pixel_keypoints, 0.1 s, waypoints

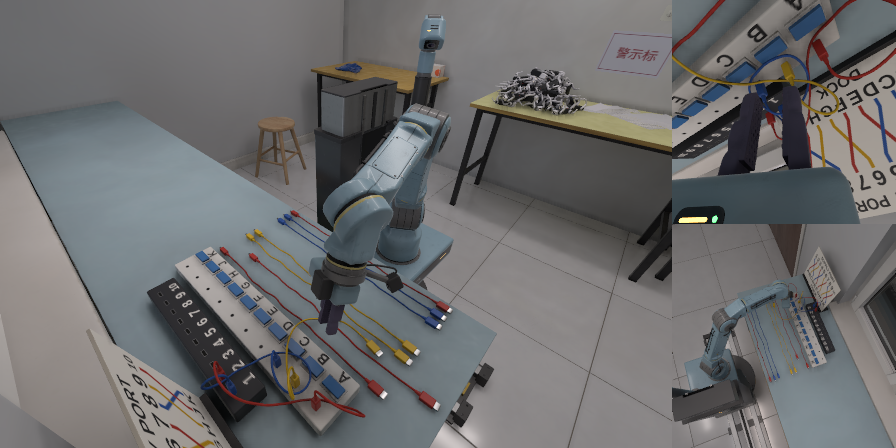R -9 164 497, -21 94 28, 46 35 -82, 19. Base. Camera 555, 2 -80 -60

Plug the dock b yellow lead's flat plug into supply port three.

R503528494498619509503640502 B500500500
